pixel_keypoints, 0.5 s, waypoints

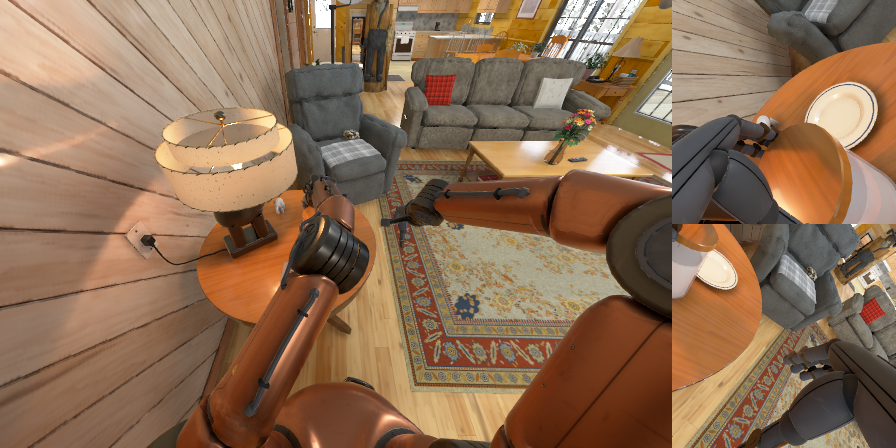R 179 22 640, 0 73 69, 2 -69 73, 81, tips 13 -10 103, 18 89 104, 3 90 105, -11 90 102. L -74 -37 810, 0 70 71, 43 64 -63, 81, tips 13 21 96, 17 -90 104, 3 -89 104, -10 -84 102. Camera 685, 0 -73 -69

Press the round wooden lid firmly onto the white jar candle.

R570460506565529505558493505 L476443502484497502474471502t500496503i501506502m500500500r500500500
